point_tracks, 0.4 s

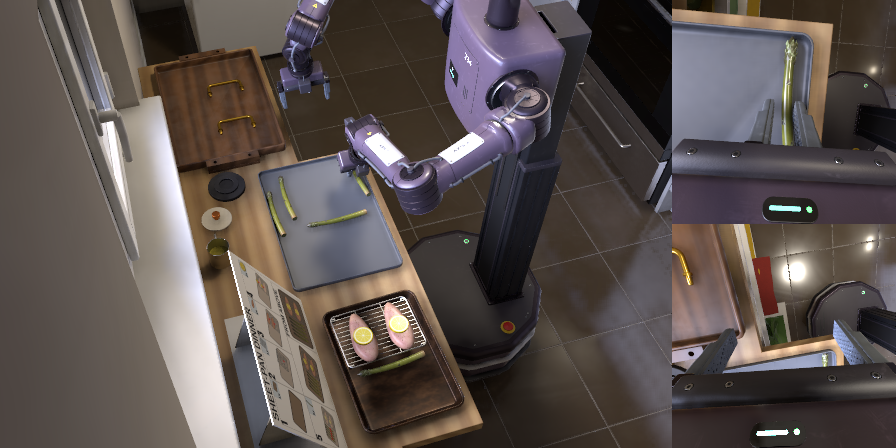R -84 -350 2141, 7 49 87, 97 -23 5, 110. L 53 -147 2133, -10 28 95, 96 -22 16, 22. Base. Camera 1592, -1 -63 -78
0: (300.4, 69.3, 2.037)
1: (282.2, 102.8, 2.138)
2: (327.5, 92.5, 2.145)
10: (359.4, 154.2, 2.018)
11: (361.0, 168.6, 2.136)
12: (346.7, 171.7, 2.129)
base: (0.000, 0.000, 0.000)

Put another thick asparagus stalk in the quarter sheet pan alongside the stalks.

0: (300.5, 69.3, 2.036)
1: (282.3, 102.8, 2.137)
2: (327.6, 92.5, 2.144)
10: (360.0, 156.3, 2.026)
11: (361.5, 170.6, 2.143)
12: (347.3, 173.7, 2.136)
